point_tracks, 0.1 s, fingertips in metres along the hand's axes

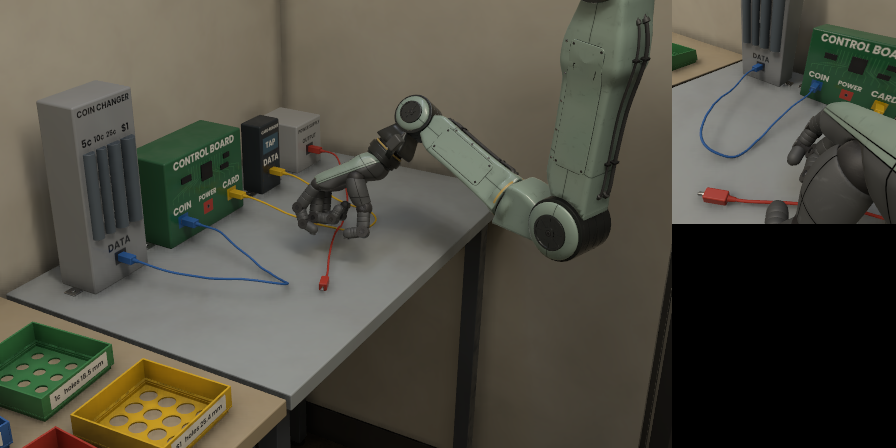R -11 25 1661, -15 99 -1, -94 -14 30, 28, tips 22 23 129, 22 89 130, 8 52 89, -14 48 79. Camera 782, 0 -91 -42
0: (339.0, 169.9, 1.663)
1: (341.8, 239.1, 1.654)
2: (315.9, 235.1, 1.668)
3 thumb: (0.022, 0.023, 0.129)
4 index: (0.022, 0.089, 0.130)
5 middle: (0.008, 0.052, 0.089)
6 ring: (-0.014, 0.048, 0.079)

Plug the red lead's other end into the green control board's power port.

0: (335.9, 179.8, 1.644)
1: (342.0, 249.5, 1.635)
2: (315.0, 246.6, 1.645)
4 index: (0.022, 0.088, 0.130)
